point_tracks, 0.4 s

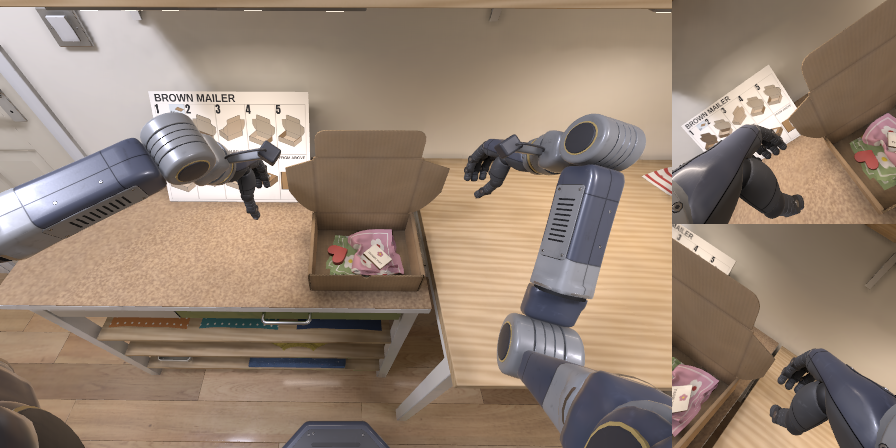R 287 -83 637, -18 57 81, -10 -82 56, 30, tips 15 24 124, 21 69 125, 4 69 126, -13 70 121, -27 72 109. L -153 -53 616, 12 63 77, -2 78 -63, 68, tips 15 -6 125, 21 -90 126, 4 -90 125, -13 -91 122, -27 -83 110. Base. Head 0 51. Camera 1480, 0 -63 -78
0: (511.8, 136.7, 0.540)
1: (478.8, 192.2, 0.623)
2: (470.2, 173.8, 0.651)
3: (0.015, 0.024, 0.124)
4: (0.021, 0.069, 0.125)
5: (0.004, 0.069, 0.126)
6: (-0.013, 0.070, 0.121)
7: (-0.027, 0.072, 0.109)
10: (236.0, 147.4, 0.523)
11: (254.0, 213.4, 0.588)
12: (262.0, 181.1, 0.643)
13: (0.015, -0.006, 0.125)
14: (0.021, -0.090, 0.126)
15: (0.004, -0.090, 0.125)
16: (-0.013, -0.091, 0.122)
17: (-0.027, -0.083, 0.110)
base: (0.000, 0.000, 0.000)
head: (-0.001, 0.891)

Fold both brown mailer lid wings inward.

0: (495.9, 111.0, 0.574)
1: (464.4, 168.3, 0.649)
2: (458.5, 153.0, 0.681)
5: (0.004, 0.069, 0.125)
10: (237.1, 114.1, 0.566)
11: (260.9, 172.8, 0.640)
12: (265.0, 155.4, 0.675)
13: (0.015, -0.023, 0.125)
14: (0.021, -0.072, 0.126)
15: (0.004, -0.070, 0.125)
16: (-0.013, -0.071, 0.122)
17: (-0.027, -0.074, 0.109)
head: (-0.001, 0.888)
